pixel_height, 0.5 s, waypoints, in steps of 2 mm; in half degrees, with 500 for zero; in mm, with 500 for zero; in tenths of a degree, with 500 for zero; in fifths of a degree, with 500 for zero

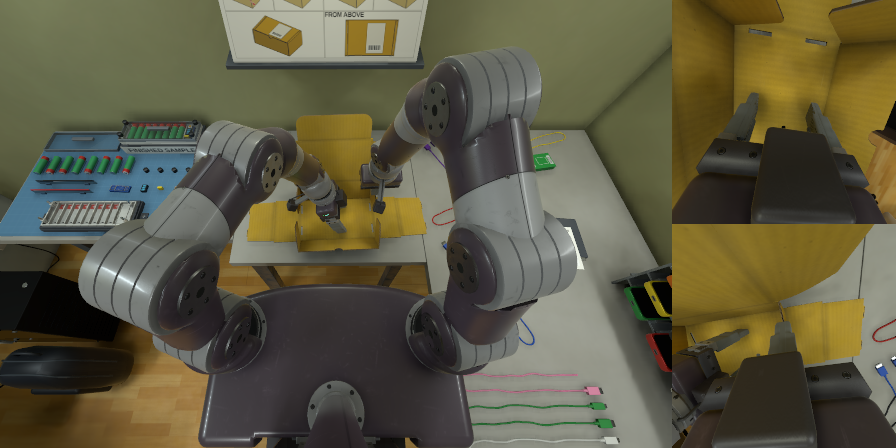R 106 649 440, -1 96 27, 100 -1 6, 0. L 14 717 389, 34 94 0, 0 0 -100, 70. Base. Head 0 63. Camera 1535, 0 89 46, 100 0 0

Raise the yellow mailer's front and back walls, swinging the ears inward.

R374191439499502500500 L340218405500500500501 B500500500 E501499
